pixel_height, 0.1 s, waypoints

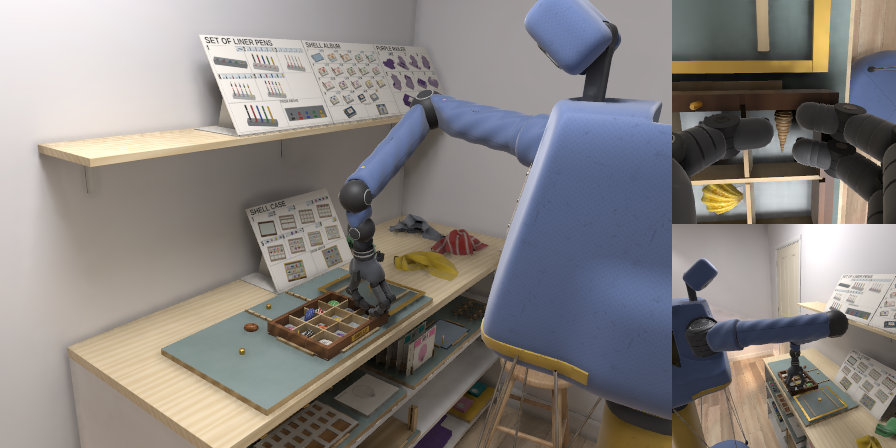R 126 718 1439, 16 98 10, 74 -5 -67, 15, tips 0 -20 159, 15 18 161, -15 18 160. Base. Camera 772, 1 30 95, 100 -3 0

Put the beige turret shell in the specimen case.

R370309053500500500501t500500500i500500500m500502501 B500500500
